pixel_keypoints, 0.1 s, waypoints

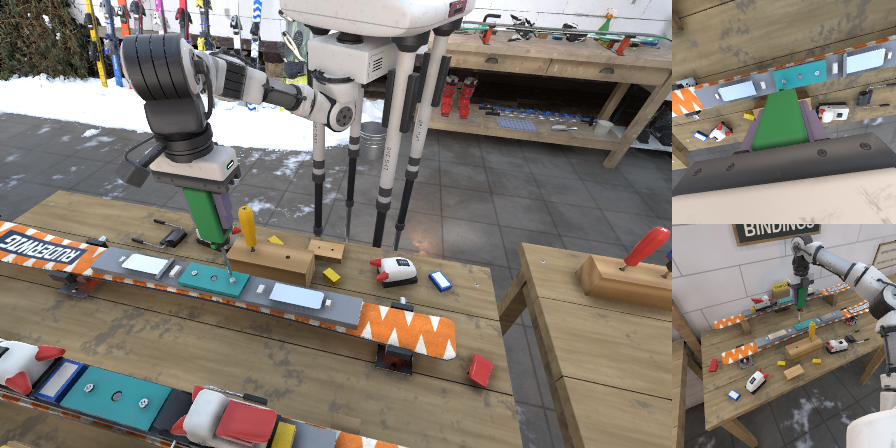R -201 -11 500, -2 74 68, -97 -17 15, 42. Base. Camera 604, 3 -74 -67

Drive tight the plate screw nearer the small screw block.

R356392506391494506363487503 B500500500
